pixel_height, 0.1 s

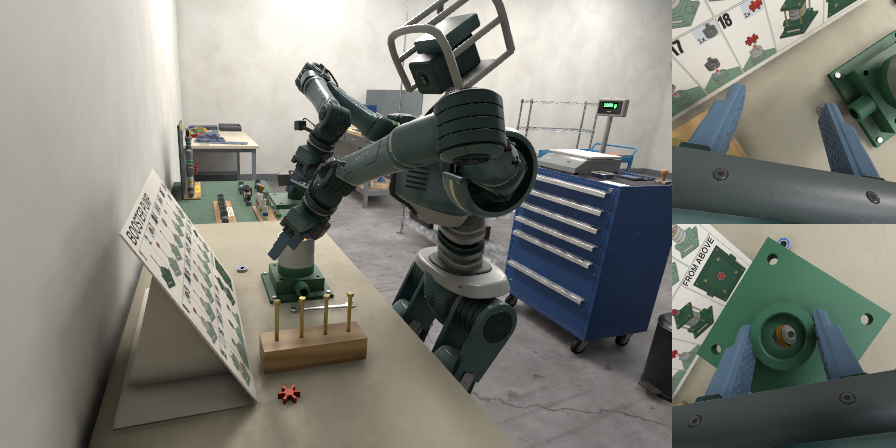R -93 236 1092, -44 87 24, 47 0 88, 46. L -96 318 850, -52 81 27, 46 0 89, 62. Base. Camera 523, 1 29 96, 100 -4 0

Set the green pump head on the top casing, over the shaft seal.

R296187283500500500490 L284247206500500500500 B500500500
